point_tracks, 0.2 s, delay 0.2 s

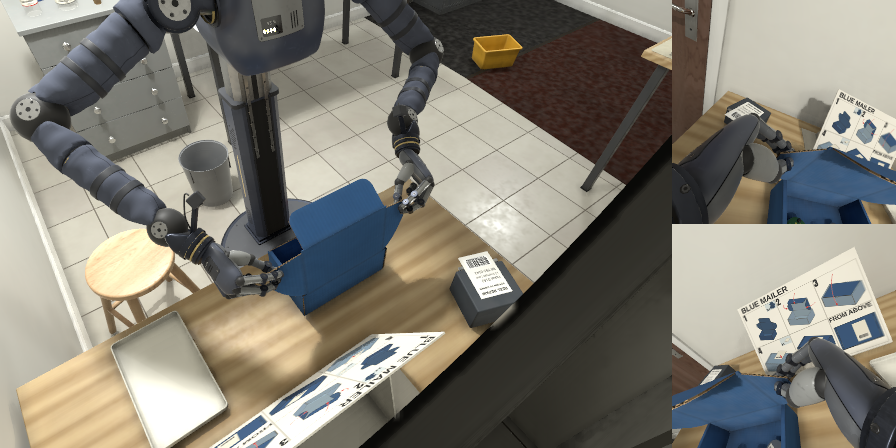R -118 99 832, 86 13 50, 25 74 -63, 0, tips 15 38 124, 23 50 125, 7 52 126, -10 43 56, -22 42 51. L 146 -40 957, -50 85 -14, -83 -43 35, 0, tips 14 -38 124, 24 -50 125, 6 -52 125, -10 -42 56, -22 -41 51. Base. Camera 1665, 1 -65 -76
0: (212.4, 269.3, 0.772)
1: (273.3, 270.0, 0.838)
2: (275.0, 278.3, 0.825)
3: (0.015, 0.038, 0.124)
4: (0.023, 0.050, 0.125)
5: (0.007, 0.052, 0.126)
6: (-0.010, 0.043, 0.056)
7: (-0.022, 0.042, 0.051)
10: (425.7, 160.2, 0.973)
11: (396.4, 203.2, 0.960)
12: (404.3, 206.9, 0.953)
13: (0.014, -0.038, 0.124)
14: (0.024, -0.050, 0.125)
15: (0.006, -0.052, 0.125)
16: (-0.010, -0.042, 0.056)
17: (-0.022, -0.041, 0.051)
base: (0.000, 0.000, 0.000)

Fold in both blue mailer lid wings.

0: (215.9, 250.6, 0.802)
1: (276.4, 261.3, 0.853)
2: (275.9, 269.7, 0.840)
3: (0.017, 0.054, 0.118)
4: (0.021, 0.043, 0.122)
5: (0.005, 0.041, 0.120)
7: (-0.021, 0.041, 0.051)
10: (406.1, 155.7, 0.986)
11: (386.6, 202.3, 0.964)
12: (395.2, 204.6, 0.960)
13: (0.016, -0.054, 0.118)
14: (0.022, -0.043, 0.123)
15: (0.006, -0.045, 0.122)
16: (-0.011, -0.042, 0.056)
17: (-0.021, -0.041, 0.052)
